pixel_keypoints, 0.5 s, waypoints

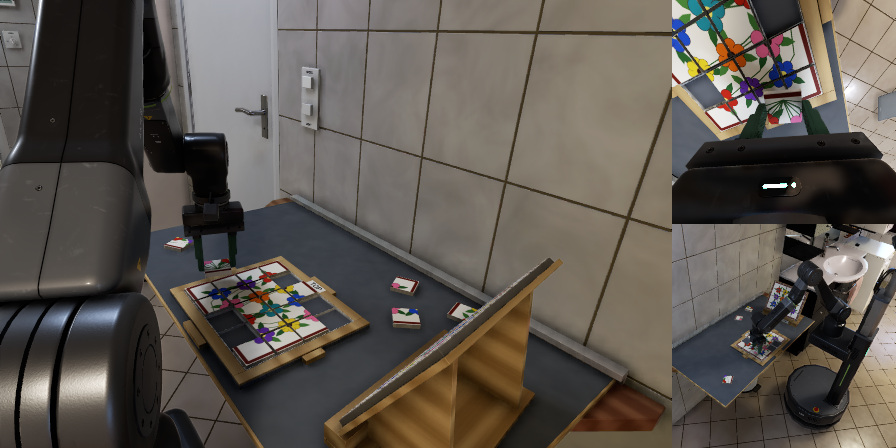R -242 77 853, -4 92 40, -94 10 -33, 51. Base. Camera 500, 4 -92 -40

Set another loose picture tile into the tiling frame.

R379494423398587400370576453 B500500500
